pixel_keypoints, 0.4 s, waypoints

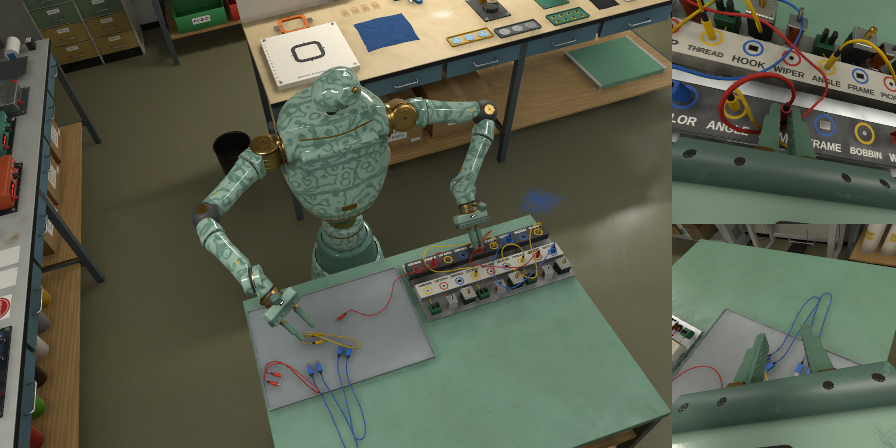R -88 305 1578, 71 70 8, -60 66 -46, 40. L 501 76 1938, 27 96 2, -96 27 -12, 11. Base. Camera 1640, -9 -64 -77

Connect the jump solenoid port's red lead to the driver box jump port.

R439614500 L629467494630519493645513495 B500500500
